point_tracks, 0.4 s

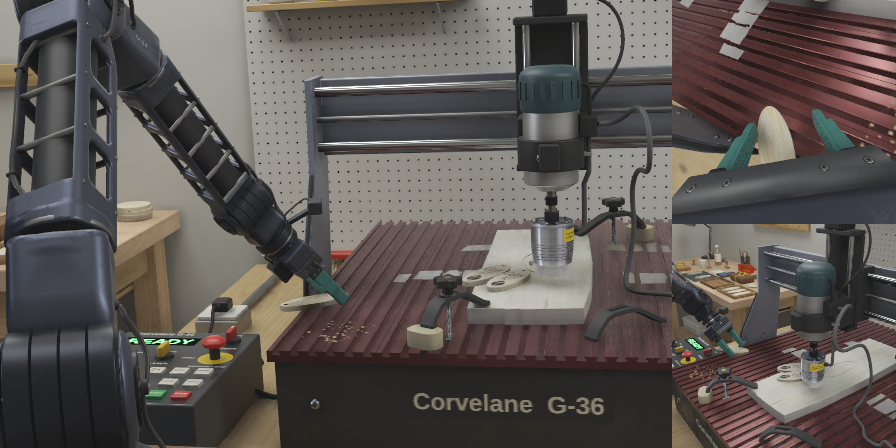R -10 113 1887, 64 65 41, 40 17 -90, 76. Camera 527, -6 -98 -21
0: (282.5, 244.7, 1.837)
1: (318.3, 283.4, 1.930)
2: (340.8, 296.2, 1.844)

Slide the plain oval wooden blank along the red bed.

0: (297.5, 246.9, 1.818)
1: (333.1, 286.1, 1.910)
2: (356.4, 299.0, 1.824)
